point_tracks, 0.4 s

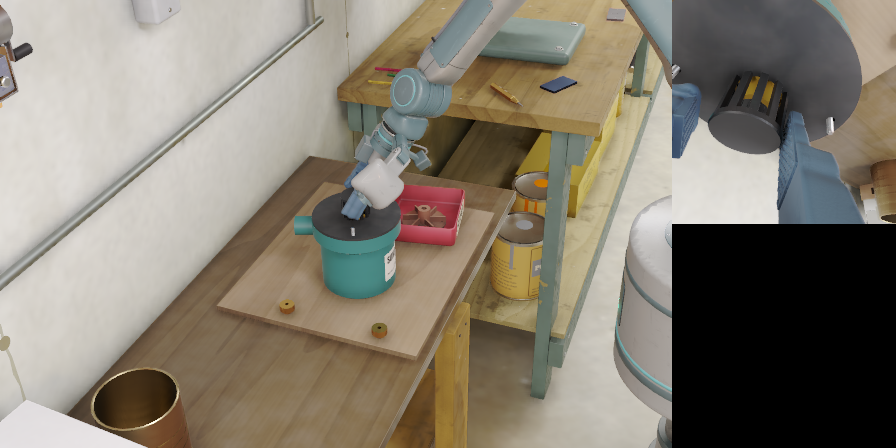R 29 -26 1546, -43 74 51, -3 55 -83, 65. Base. Camera 1017, -6 -83 -55
0: (383.2, 154.6, 1.485)
1: (351.9, 195.5, 1.581)
2: (351.4, 221.6, 1.511)
base: (0.000, 0.000, 0.000)

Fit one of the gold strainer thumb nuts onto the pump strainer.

0: (373.5, 129.7, 1.448)
1: (344.1, 179.1, 1.532)
2: (343.0, 194.9, 1.486)
